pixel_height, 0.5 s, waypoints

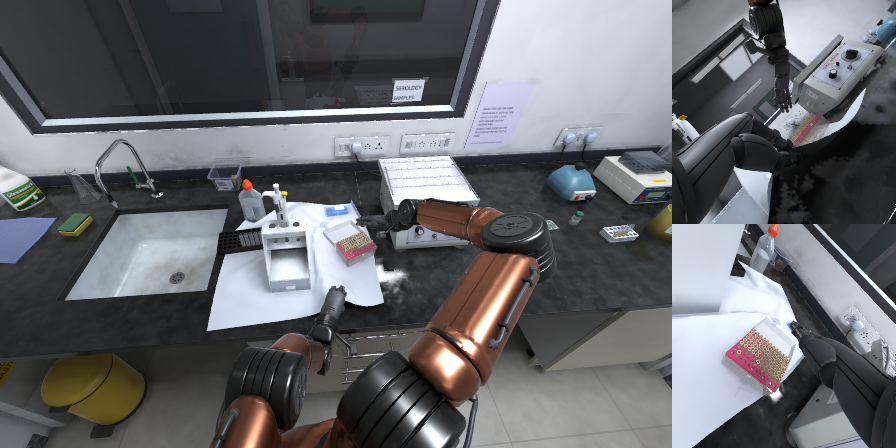R 116 696 631, -15 98 -9, -47 1 88, 25, tips 47 87 62, 23 120 81, 4 129 86, -15 122 82. L 21 764 471, 21 67 71, -18 74 -64, 0, tips 14 -31 106, 18 -40 105, 7 -41 106, -11 -38 102. Camera 814, 0 70 71, 100 0 0

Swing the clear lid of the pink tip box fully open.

R371239118t500500500i500500500m500500499r500500500 L342294050t502469486i498516492m498509495r500499500
